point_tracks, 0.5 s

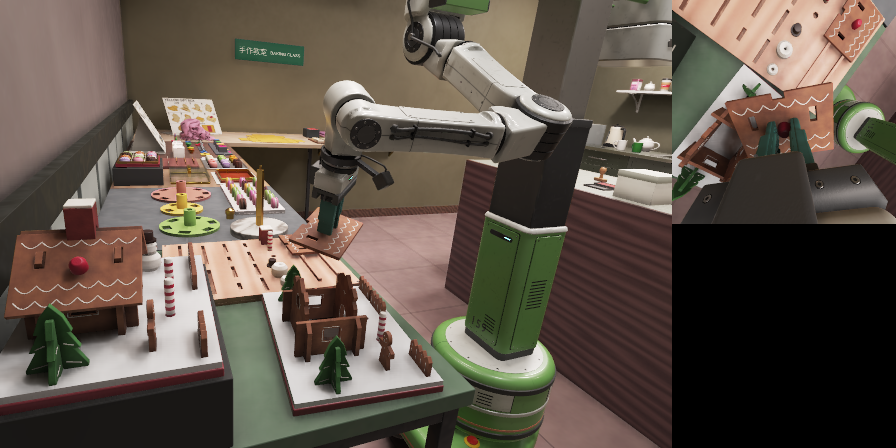R -15 0 783, -16 82 55, 37 -47 80, 18. Base. Camera 404, 7 -95 -31
0: (337.7, 166.2, 0.716)
1: (323.3, 227.7, 0.767)
2: (331.1, 218.3, 0.798)
base: (0.000, 0.000, 0.000)

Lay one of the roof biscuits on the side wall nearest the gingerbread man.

0: (346.2, 174.1, 0.631)
1: (323.7, 234.2, 0.699)
2: (338.5, 225.6, 0.723)
